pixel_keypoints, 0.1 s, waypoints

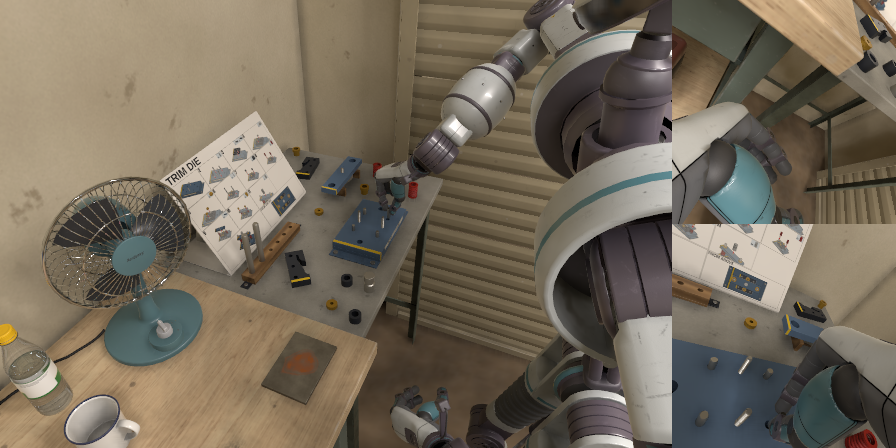R 151 -49 1278, 1 77 64, -64 -48 59, 0, tips 22 45 153, 25 69 155, 9 56 78. L 201 376 993, 48 -19 85, 82 -25 -52, 40, tips 21 -27 153, 30 -88 155, 6 -88 154. Base. Camera 1695, -4 -78 -62

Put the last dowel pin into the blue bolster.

R554421502553476502548471502t502510497i502490497m500499501 L571799500603751498576755502t499500500i500500500 B500500500
